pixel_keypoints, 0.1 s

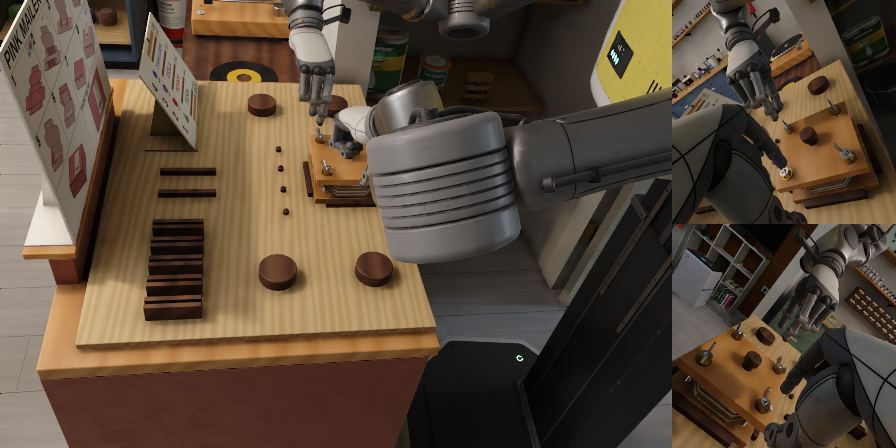R -36 -208 1111, -9 89 45, 25 45 -86, 19, tips 15 29 134, 16 81 136, 7 47 81, -11 43 71. L 34 -98 987, -16 62 77, 44 74 -51, 32, tips 13 -17 135, 16 -84 135, 7 -47 80, -11 -44 71. Base. Camera 735, 11 -72 -69

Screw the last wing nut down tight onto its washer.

R484236487477329490485338498t500501499i500497500m500500500r500500500 L530354460528459460505426460t500500500i500500500m500500500r500500499 B500500500
